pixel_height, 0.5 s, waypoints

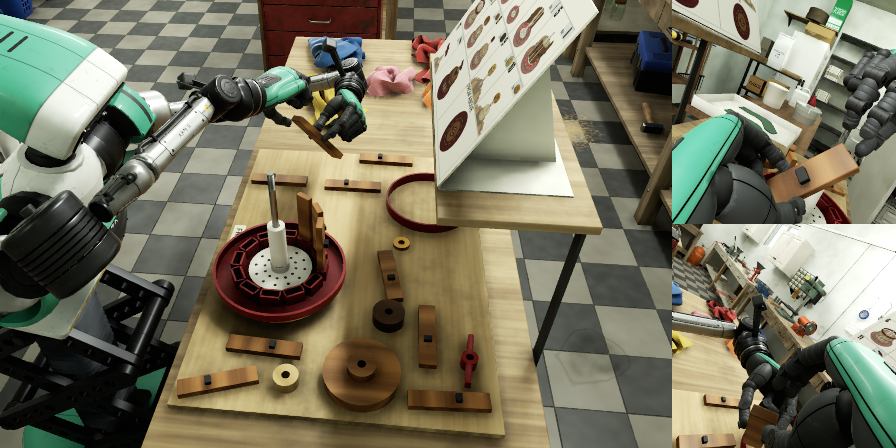R -84 538 935, 32 85 42, 51 -52 68, 34, tips 15 22 124, 24 72 125, 6 71 125, -10 40 66, -21 39 60. L -34 610 961, -64 33 -69, -62 32 72, 14, tips 15 -26 124, 15 -66 126, 6 -45 63, -10 -43 56, -22 -42 51. Base. Camera 826, -1 66 75, 100 1 0

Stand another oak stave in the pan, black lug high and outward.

R296116272501500501489t500505500i500493500m500495500r500501500l500500500 L320134216500500500486t501488497i502511497m500500501r500500500l501501500
